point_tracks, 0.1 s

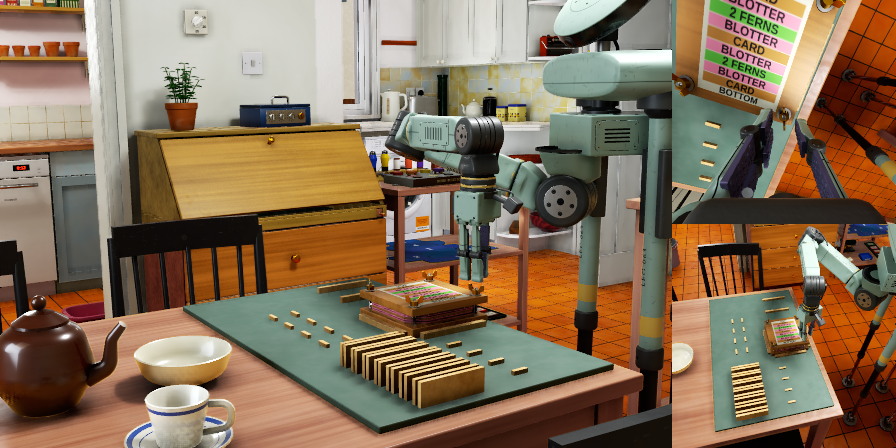R 260 83 1500, 1 99 16, 65 -13 75, 27. Base. Camera 1199, -2 -99 -16
0: (477.0, 203.8, 1.481)
1: (469.4, 270.5, 1.483)
2: (482.7, 266.1, 1.518)
base: (0.000, 0.000, 0.000)

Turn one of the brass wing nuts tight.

0: (476.5, 205.9, 1.482)
1: (468.7, 272.6, 1.484)
2: (482.4, 268.1, 1.519)
